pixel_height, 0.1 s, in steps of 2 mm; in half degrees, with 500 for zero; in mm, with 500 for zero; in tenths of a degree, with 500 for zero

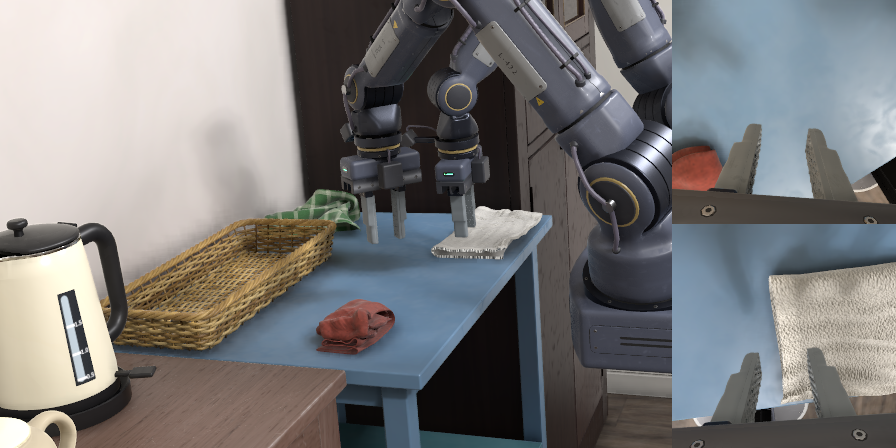R 164 499 1763, 3 100 9, 39 -9 92, 35. L 31 460 1623, 0 100 0, 93 0 37, 33. Base. Camera 1337, -3 26 96, 100 10 0

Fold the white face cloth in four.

R464227416 L385231439 B500500500
